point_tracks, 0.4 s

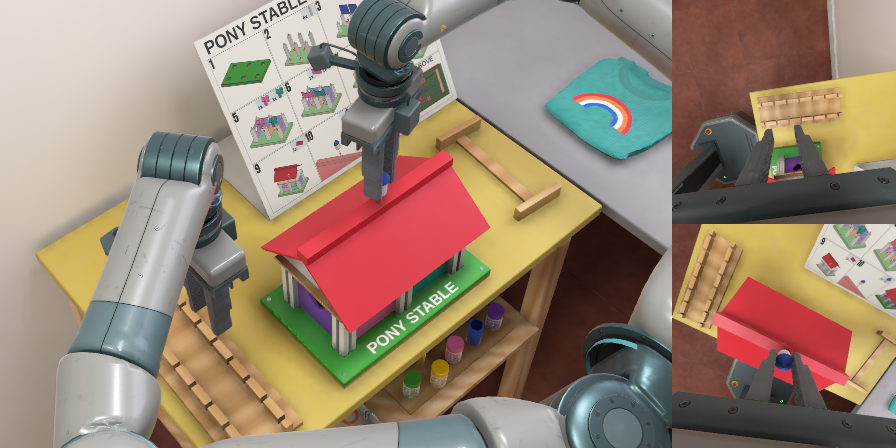R 59 -58 1249, 0 63 78, 51 -67 54, 25. L -154 107 1117, 1 63 78, -66 -59 48, 34. Base. Camera 1908, 0 -63 -78
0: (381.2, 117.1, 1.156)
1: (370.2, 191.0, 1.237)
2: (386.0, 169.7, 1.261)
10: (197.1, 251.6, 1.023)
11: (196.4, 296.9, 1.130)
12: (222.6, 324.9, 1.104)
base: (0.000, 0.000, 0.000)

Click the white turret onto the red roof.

0: (381.0, 125.4, 1.168)
1: (371.1, 195.7, 1.251)
2: (383.5, 179.2, 1.270)
10: (197.1, 251.5, 1.023)
11: (196.4, 296.8, 1.130)
12: (222.6, 324.8, 1.104)
